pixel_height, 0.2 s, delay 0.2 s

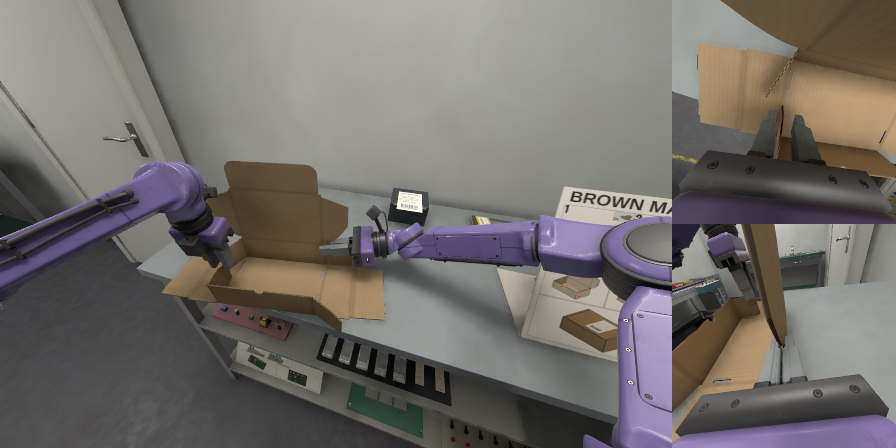R -27 393 420, -97 20 11, 11 -4 99, 6. L -262 377 360, 3 99 15, 99 -1 -13, 24. Base. Camera 455, 0 60 80, 100 0 0

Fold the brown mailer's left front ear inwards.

R324248059499500500494 L210249116492421483497 B500500500
